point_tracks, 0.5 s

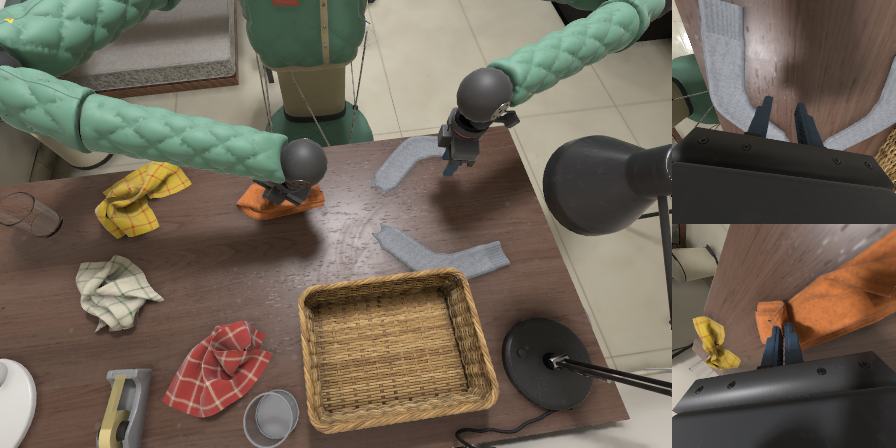R -156 -69 798, -47 20 86, 82 46 34, 5. L 256 -137 771, 1 40 92, -9 92 -39, 32. Base. Camera 740, -1 -40 -92
0: (286.1, 177.6, 0.695)
1: (264.0, 190.9, 0.794)
2: (273.3, 196.0, 0.802)
10: (465.4, 128.2, 0.661)
11: (448.0, 172.4, 0.761)
12: (447.0, 153.0, 0.781)
base: (0.000, 0.000, 0.000)

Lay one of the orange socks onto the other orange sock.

0: (286.3, 177.9, 0.694)
1: (261.2, 189.5, 0.791)
2: (276.2, 197.8, 0.804)
10: (465.4, 128.4, 0.661)
11: (448.1, 172.6, 0.761)
12: (447.1, 153.2, 0.781)
